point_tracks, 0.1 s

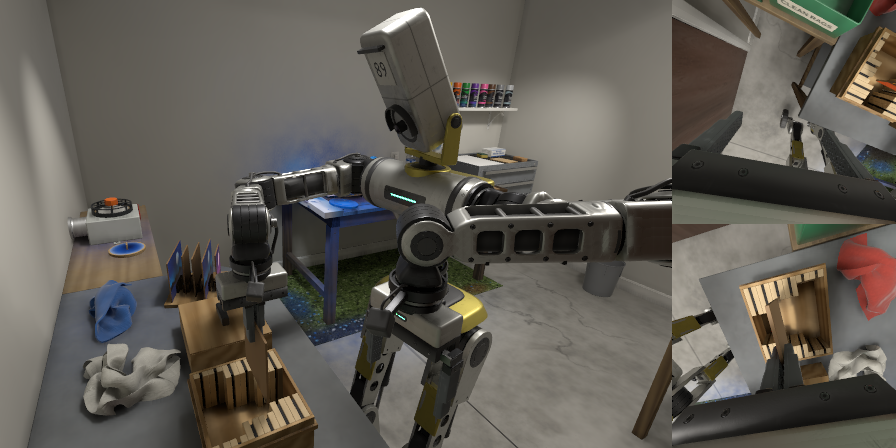R -146 195 677, -4 94 35, -88 14 -46, 3. L 93 207 511, -4 94 35, -62 -30 72, 110. Base. Camera 650, 4 -94 -35
0: (250.8, 272.1, 0.635)
1: (260.0, 330.1, 0.683)
2: (247.2, 333.6, 0.672)
10: (414.2, 299.8, 0.469)
11: (371.0, 350.5, 0.558)
12: (444.2, 407.9, 0.464)
base: (0.000, 0.000, 0.000)

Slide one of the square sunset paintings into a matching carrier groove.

0: (251.0, 278.8, 0.638)
1: (259.1, 336.6, 0.684)
2: (248.3, 339.6, 0.675)
10: (414.0, 299.2, 0.469)
11: (370.8, 350.0, 0.558)
12: (443.9, 407.3, 0.464)
